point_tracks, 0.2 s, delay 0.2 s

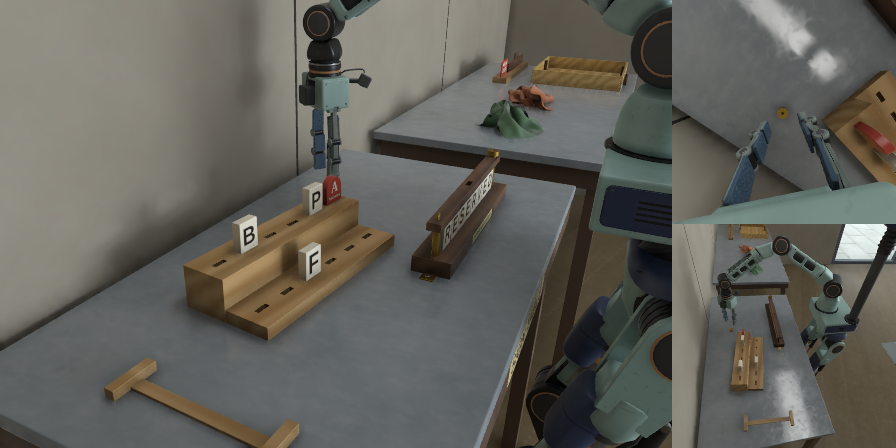R -21 -128 1233, 0 91 42, 46 37 -81, 50. Base. Camera 1292, 1 -91 -41
0: (324.4, 104.8, 1.183)
1: (317.7, 157.2, 1.261)
2: (332.8, 166.7, 1.205)
base: (0.000, 0.000, 0.000)

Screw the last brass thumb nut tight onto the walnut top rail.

0: (323.8, 127.0, 1.201)
1: (314.2, 177.9, 1.275)
2: (334.9, 186.9, 1.227)
